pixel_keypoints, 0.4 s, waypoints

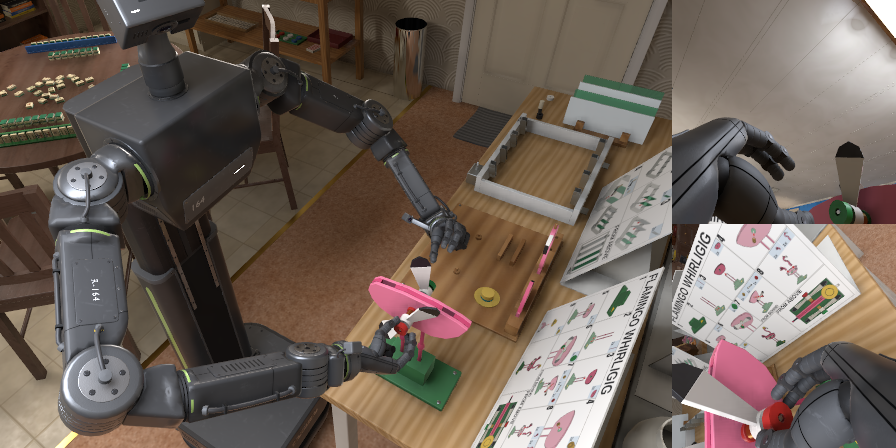R 118 191 891, 55 -61 58, 63 75 19, 27, tips 13 19 105, 20 58 105, 5 59 106, -8 34 48, -18 35 43. L 213 57 1017, -33 67 -67, -39 54 74, 36, tips 13 -15 105, 20 -64 106, 5 -64 106, -8 -34 55, -18 -33 50. Base. Camera 981, -4 -71 -70

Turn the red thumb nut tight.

R531736498551645513579669483t499496500i500505500m500504500r500500506l500498506 L613483500597549498610530502t501500500i500500500m500500500r500500500l500500499 B500500500
